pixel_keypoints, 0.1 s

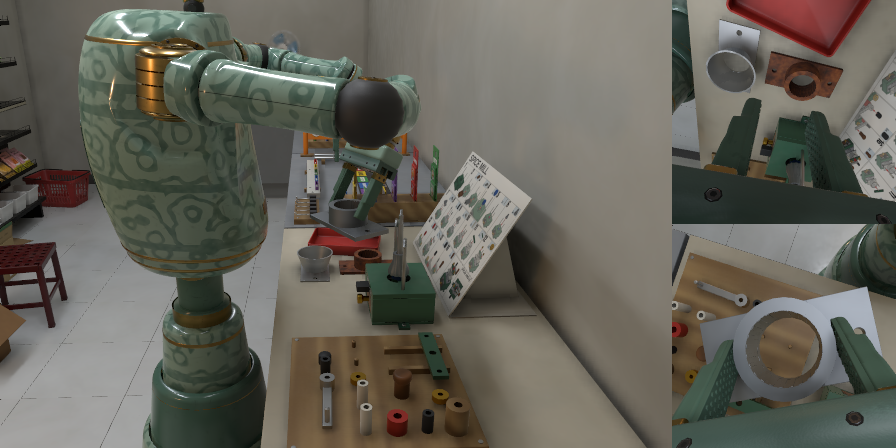R 22 -30 1029, -41 91 3, -56 -28 78, 70. L 25 -172 1491, 1 100 7, 100 -2 6, 36. Base. Camera 1431, 0 -94 -34

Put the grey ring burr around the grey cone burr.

R533376525530475526495462502 L508329500519399500498399500 B500500500
